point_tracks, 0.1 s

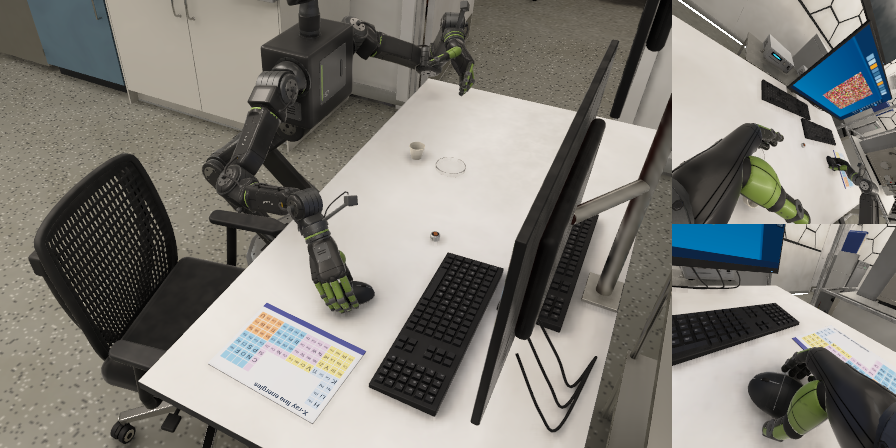R 33 152 1353, 42 72 55, 7 58 -81, 74, tips 15 2 125, 21 91 126, 4 91 126, -12 94 122, -28 92 108. L 318 -424 1692, -62 65 -44, -77 -61 17, 96, tips 15 12 123, 21 -106 124, 4 -106 125, -13 -107 122, -28 -104 102. Camera 994, 0 -77 -63
0: (326.8, 253.2, 1.287)
1: (347.7, 276.2, 1.391)
2: (351.4, 304.1, 1.314)
3: (0.015, 0.002, 0.125)
4: (0.021, 0.091, 0.126)
5: (0.004, 0.091, 0.126)
6: (-0.012, 0.094, 0.122)
7: (-0.028, 0.092, 0.108)
10: (468.7, 51.6, 1.745)
11: (430.6, 62.1, 1.702)
12: (463.4, 85.4, 1.682)
13: (0.015, 0.012, 0.123)
14: (0.021, -0.106, 0.124)
15: (0.004, -0.106, 0.125)
16: (-0.013, -0.107, 0.122)
17: (-0.028, -0.104, 0.102)

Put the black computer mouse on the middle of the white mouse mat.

0: (326.8, 253.9, 1.287)
1: (348.0, 278.6, 1.386)
2: (351.1, 302.1, 1.322)
3: (0.015, 0.011, 0.125)
4: (0.021, 0.081, 0.126)
5: (0.004, 0.080, 0.126)
6: (-0.013, 0.083, 0.122)
7: (-0.028, 0.084, 0.109)
10: (468.7, 51.6, 1.745)
11: (430.5, 62.1, 1.702)
12: (463.4, 85.3, 1.682)
